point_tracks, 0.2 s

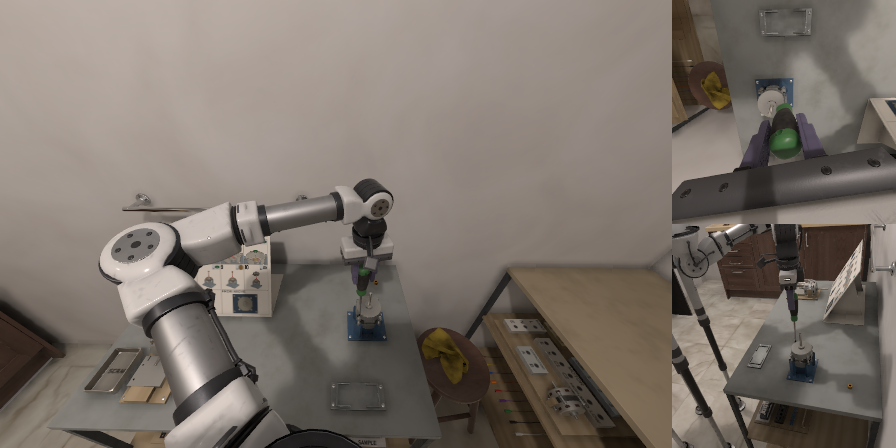R 69 134 564, 0 81 58, -98 11 -15, 33. Base. Camera 713, 0 -81 -58
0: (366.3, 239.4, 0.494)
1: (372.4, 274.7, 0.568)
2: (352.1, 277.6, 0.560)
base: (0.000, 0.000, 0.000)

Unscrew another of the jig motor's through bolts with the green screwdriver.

0: (366.8, 238.8, 0.494)
1: (371.2, 278.0, 0.558)
2: (354.4, 273.3, 0.570)
